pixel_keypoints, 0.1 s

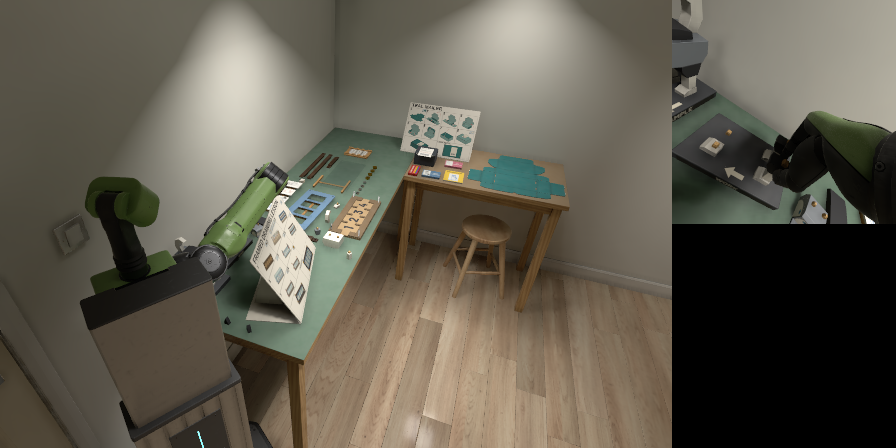R -402 25 1684, -2 82 58, -92 -24 31, 6, tips 15 31 124, 16 59 126, 6 45 63, -10 44 55. Base. Camera 1072, 2 -82 -57

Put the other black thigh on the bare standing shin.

R399471500406510499399505501t500499500i500502500m500500500r500500500 B500500500
